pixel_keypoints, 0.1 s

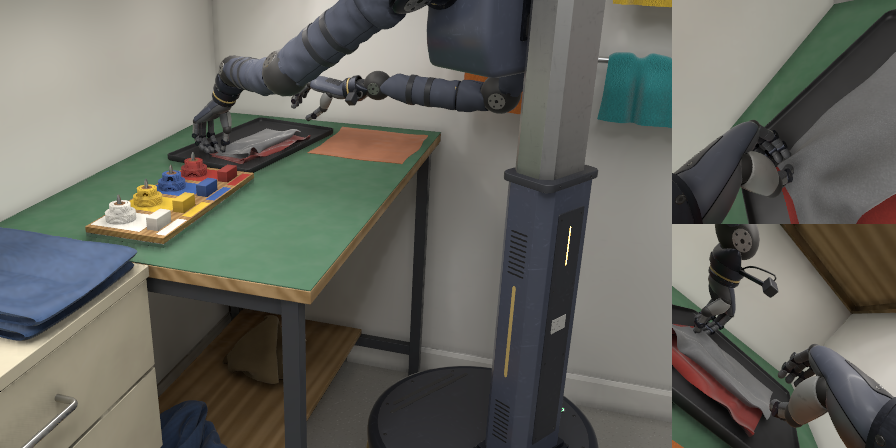R -88 -301 2075, -58 58 57, -72 -69 -2, 33, tips 15 23 125, 21 70 125, 4 71 126, -12 71 122, -27 73 109. L -293 -192 1987, 11 95 31, 80 10 -59, 10, tips 16 -39 121, 21 -63 124, 4 -65 124, -13 -64 122, -28 -66 109. Base. Camera 596, 0 -93 -38

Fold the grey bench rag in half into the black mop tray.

R492282500474341500458317500t500500500i500500500m500500500r500500500l500500500 L377316500387387501382386498t500498500i500503500m500502500r500502500l500503500 B500500500
